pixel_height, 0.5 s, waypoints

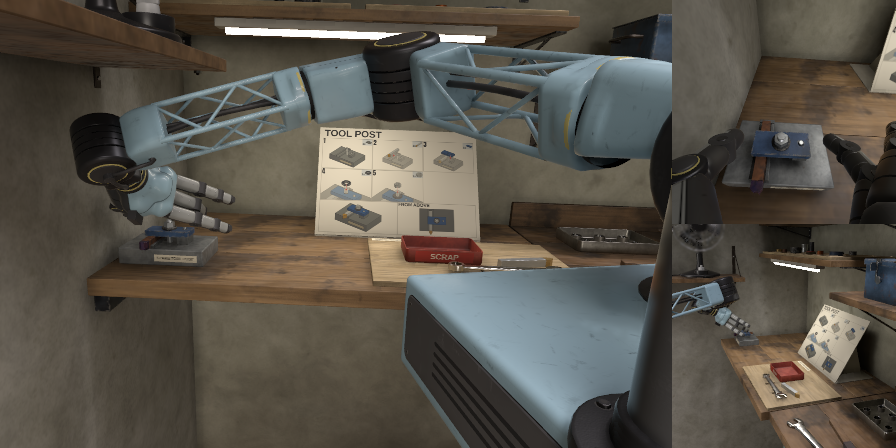R -333 225 954, 3 54 84, 100 -1 -3, 105, tips 0 -65 176, 30 124 157, 0 63 178, -30 124 157. Base. Camera 326, 1 24 97, 100 -4 0

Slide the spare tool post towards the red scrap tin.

R169228066501501500501t500500500i500500500m500501500r500500500 B500500500
